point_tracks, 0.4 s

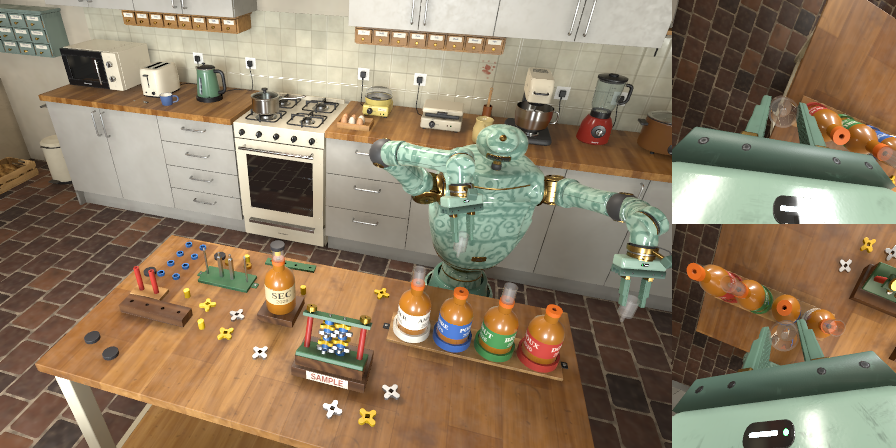R 363 37 1294, 8 98 19, -95 13 -28, 37. L 779 204 1189, -6 98 19, -100 -7 7, 36. Base. Camera 1106, 2 -84 -54
0: (460.4, 194.4, 1.272)
1: (470.3, 234.5, 1.302)
2: (453.1, 237.3, 1.286)
10: (639.6, 256.5, 1.166)
11: (620.0, 299.7, 1.191)
12: (642.2, 301.5, 1.187)
base: (0.000, 0.000, 0.000)

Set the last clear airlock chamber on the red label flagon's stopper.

0: (460.0, 198.9, 1.278)
1: (468.4, 238.9, 1.307)
2: (454.2, 241.3, 1.294)
10: (639.0, 251.6, 1.162)
11: (621.0, 295.0, 1.186)
12: (639.4, 296.7, 1.183)
